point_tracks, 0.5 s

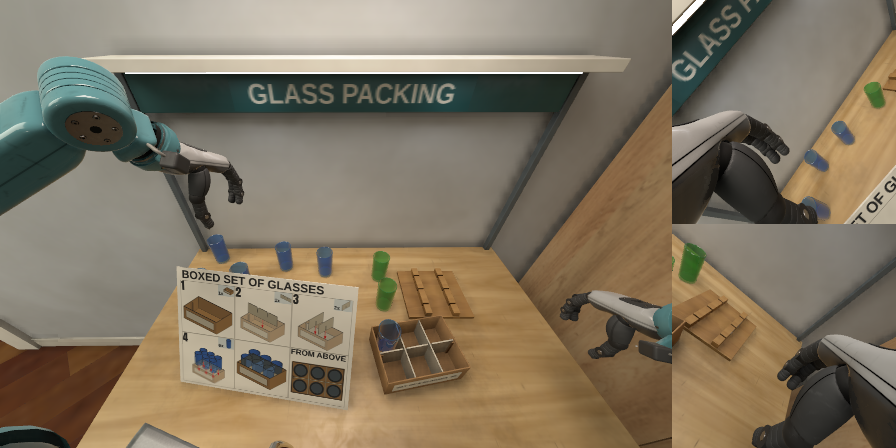R 482 212 465, 0 78 63, 11 -62 77, 58, tips 15 10 124, 22 84 126, 4 83 125. L -211 -29 442, 0 78 62, -28 60 -75, 64, tips 15 -7 124, 21 -87 126, 4 -86 125. Base. Camera 685, 0 -78 -62
0: (628.8, 295.4, 0.390)
1: (595.9, 352.4, 0.434)
2: (568.1, 313.2, 0.495)
3: (0.015, 0.010, 0.124)
4: (0.022, 0.084, 0.126)
5: (0.004, 0.083, 0.125)
10: (198.9, 143.8, 0.368)
11: (206.3, 220.9, 0.411)
12: (235.4, 196.0, 0.474)
13: (0.015, -0.007, 0.124)
14: (0.021, -0.087, 0.126)
15: (0.004, -0.086, 0.125)
base: (0.000, 0.000, 0.000)

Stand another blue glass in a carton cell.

0: (628.6, 295.2, 0.390)
1: (596.0, 352.3, 0.435)
2: (568.1, 313.1, 0.496)
10: (199.4, 143.8, 0.368)
11: (206.7, 220.9, 0.411)
12: (235.9, 195.8, 0.475)
14: (0.021, -0.087, 0.125)
base: (0.012, 0.076, -0.184)
